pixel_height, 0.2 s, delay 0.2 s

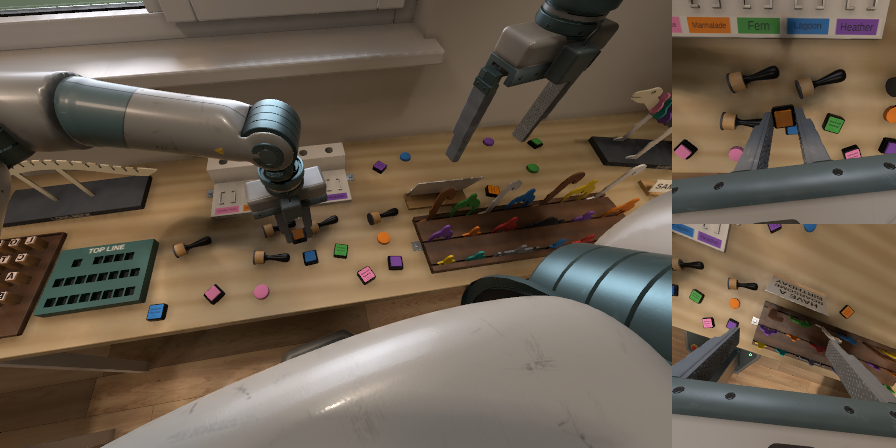R 258 293 343, 0 100 0, 94 0 35, 128. L -83 485 275, 0 100 0, 95 0 31, 32. Base. Camera 547, 0 85 53, 100 0 0

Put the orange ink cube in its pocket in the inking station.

R488141254500500500500 L262195063501513501495
